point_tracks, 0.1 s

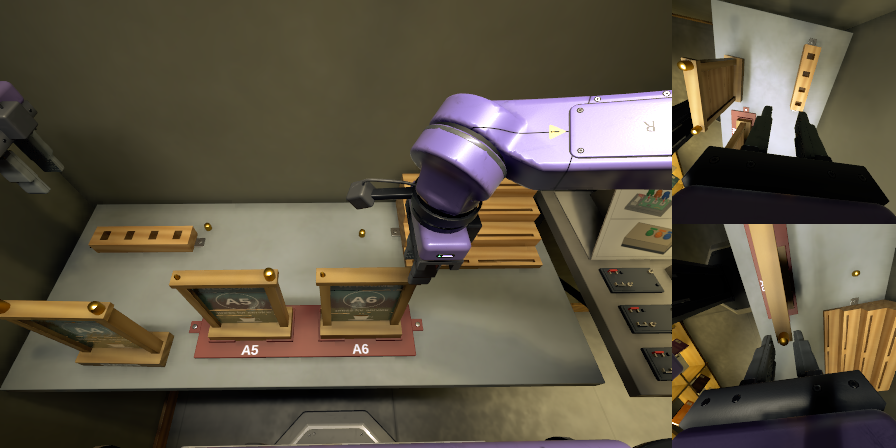R 113 56 456, 0 58 81, -1 -81 58, 28. L -435 -73 486, -1 58 82, -1 -82 58, 34. Head -1 54. Camera 655, 0 -58 -81
0: (438.7, 210.7, 0.358)
1: (419.3, 279.5, 0.442)
2: (414.0, 248.9, 0.470)
10: (-32.7, 102.8, 0.388)
11: (49.9, 161.0, 0.502)
12: (31.5, 187.6, 0.471)
head: (-0.016, 0.951)

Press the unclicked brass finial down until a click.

0: (435.9, 216.4, 0.368)
1: (417.4, 282.7, 0.452)
2: (412.3, 252.5, 0.480)
10: (-31.9, 102.8, 0.389)
11: (50.4, 161.0, 0.502)
12: (32.0, 187.5, 0.471)
